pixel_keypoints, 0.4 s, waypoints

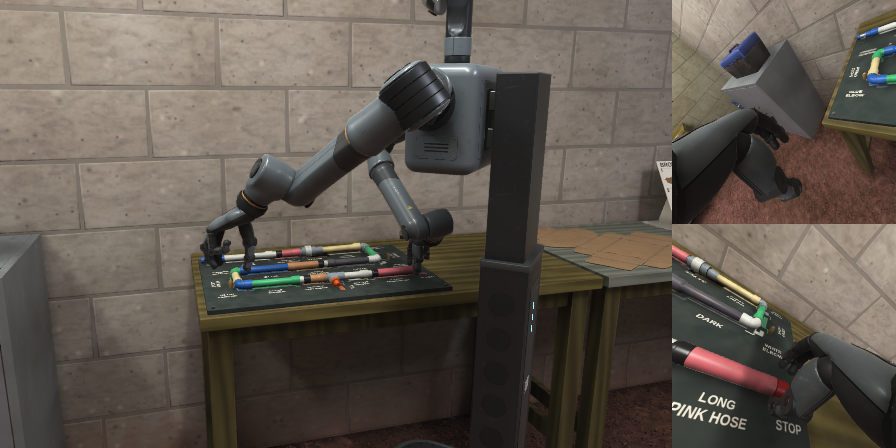R 235 126 1695, -8 90 43, -4 -44 90, 46, tips 17 18 123, 27 80 125, 6 80 124, -13 40 67. L -223 83 1217, -1 98 22, 94 8 -33, 56, tips 16 -11 123, 27 -83 124, 6 -83 124, -13 -40 67. Base. Camera 543, 0 -97 -23

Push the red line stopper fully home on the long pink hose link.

R582510502579573499575553505t498489500i500500500m500500500r500500501 L394474501412559500379553501t500500500i500500500m500500500r500500500 B500500500
